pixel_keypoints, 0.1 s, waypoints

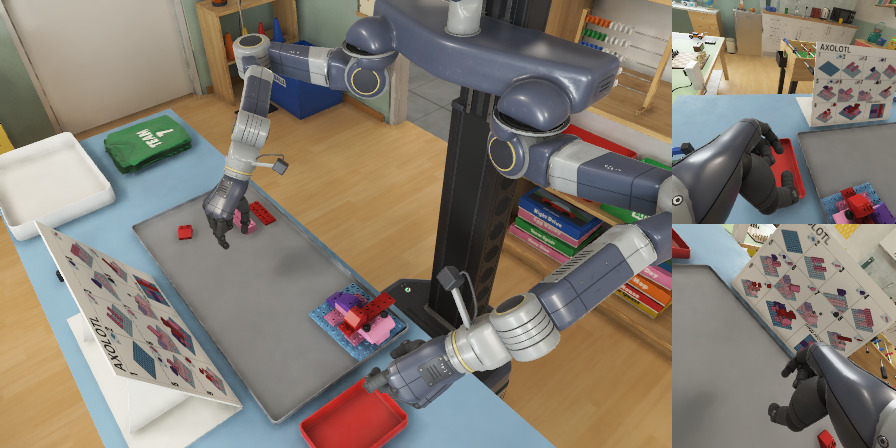R -222 27 1126, 4 75 66, -59 56 -59, 26, tips 14 18 124, 15 75 125, 7 43 74, -10 40 66, -21 40 59. L 74 218 800, -37 18 91, 74 -54 41, 15, tips 17 -26 107, 17 -67 108, 6 -44 74, -10 -40 66, -22 -39 59. Base. Camera 1649, -4 -74 -67

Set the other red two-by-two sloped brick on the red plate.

R375444523393501518378514524t500500500m500500500r500500500l501500498 L586715499555695500537718498t500501500i500500500m500500499r500500500l500500500 B500500500
